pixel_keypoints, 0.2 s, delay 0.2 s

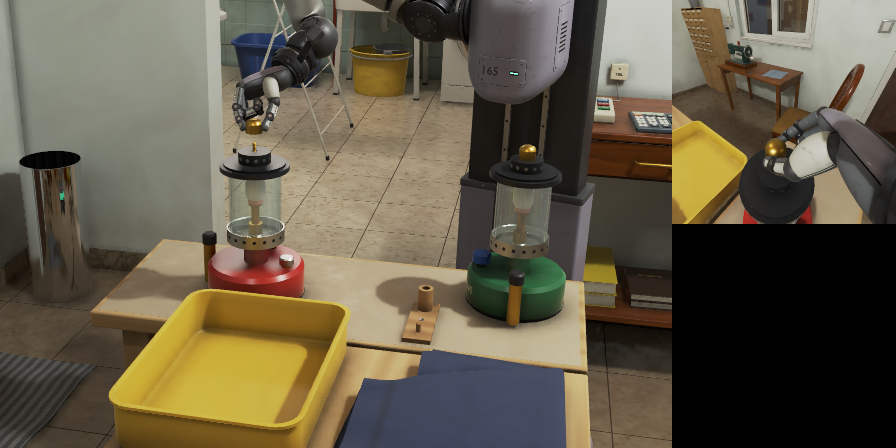R -128 -157 1539, 0 91 -42, -100 -1 -2, 11, tips 13 24 104, 13 56 105, 5 38 53, -9 35 47. Base. Camera 720, 2 -93 -37

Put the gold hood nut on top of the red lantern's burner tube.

R420263504423359504410358504t501512496i502488497m500500500r500499500 B500500500
